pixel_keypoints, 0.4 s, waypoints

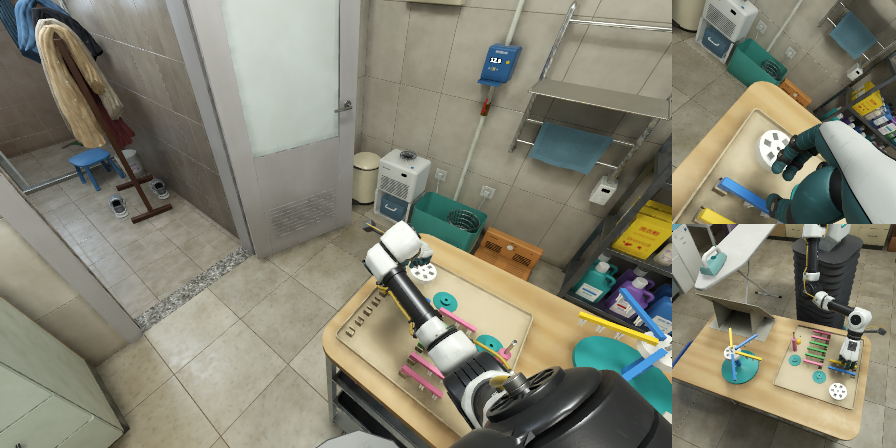R 202 123 850, 0 75 66, 64 -51 57, 20, tips 15 29 124, 24 64 125, 7 65 126, -10 40 66, -22 39 60. Base. Head -30 42. Camera 790, 0 -74 -67

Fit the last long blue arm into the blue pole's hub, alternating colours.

R570550572560595567567582565t500500500i500500500m500499500r500500500l500500500 B500500500
